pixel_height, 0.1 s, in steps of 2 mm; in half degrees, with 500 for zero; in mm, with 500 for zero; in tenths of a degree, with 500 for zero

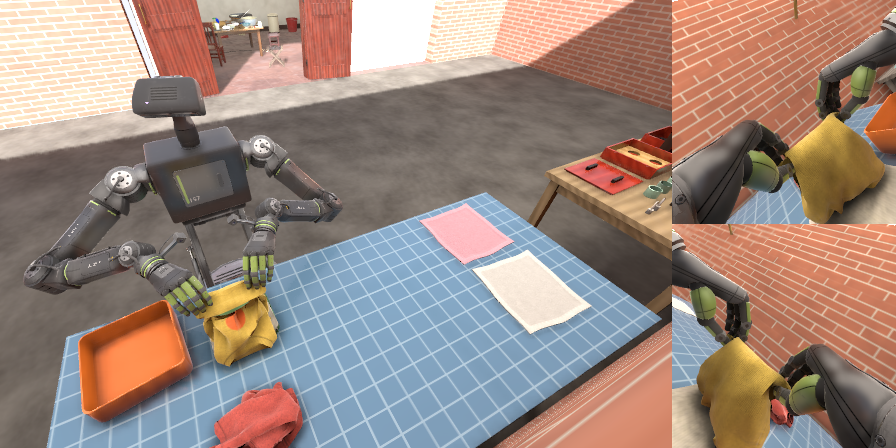R -326 659 424, 59 71 -38, 59 -70 -39, 2, tips 17 42 123, 22 61 126, 2 56 127, -12 50 121, -27 52 110. L -216 657 485, 0 72 -70, 2 70 72, 2, tips 18 -40 123, 22 -59 126, 2 -55 127, -13 -49 122, -27 -50 110. Base. Camera 1607, 0 68 74, 100 0 0

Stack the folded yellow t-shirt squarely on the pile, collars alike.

R203300472500500500498t501526487i499482493m502487494r500500500l500500500 L252280473500500500498t501473487i497519492m502512494r500501500l500500500 B500500500
